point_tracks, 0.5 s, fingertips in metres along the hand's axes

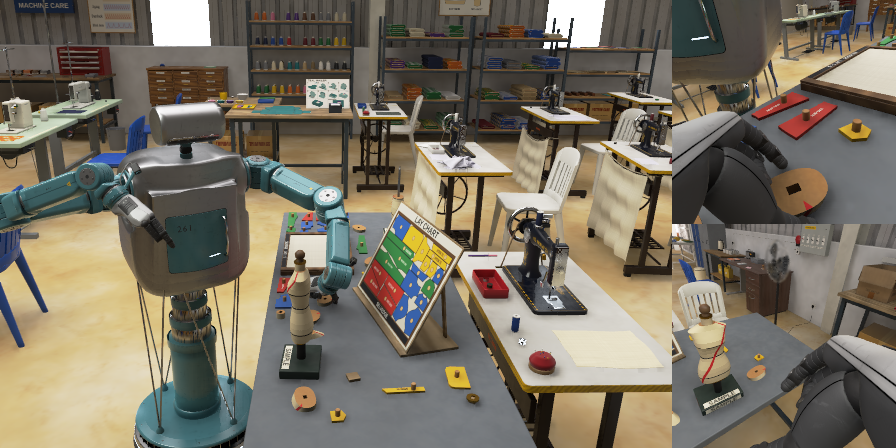R -417 35 1457, 49 67 55, 53 27 -80, 41, tips 15 8 125, 15 85 126, 6 43 74. L -37 233 1868, 24 60 76, 89 17 -42, 37, tips 15 -11 124, 15 -83 125, 7 -43 74. Base. Camera 854, 1 -94 -33
0: (131.3, 203.5, 1.391)
1: (160.8, 233.9, 1.482)
2: (168.3, 241.2, 1.433)
3 thumb: (0.015, 0.008, 0.125)
4 index: (0.015, 0.085, 0.126)
5 middle: (0.006, 0.043, 0.074)
10: (313.0, 276.8, 1.777)
11: (331.5, 299.3, 1.856)
12: (315.3, 295.3, 1.880)
13 thumb: (0.015, -0.011, 0.124)
14 index: (0.015, -0.083, 0.125)
15 middle: (0.007, -0.043, 0.074)
base: (0.000, 0.000, 0.000)

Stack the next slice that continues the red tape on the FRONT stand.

0: (131.3, 203.5, 1.391)
1: (160.8, 233.9, 1.482)
2: (168.4, 241.2, 1.433)
5 middle: (0.006, 0.044, 0.074)
10: (313.1, 277.3, 1.777)
11: (330.5, 299.5, 1.858)
12: (316.3, 296.0, 1.879)
13 thumb: (0.016, -0.016, 0.124)
14 index: (0.015, -0.078, 0.125)
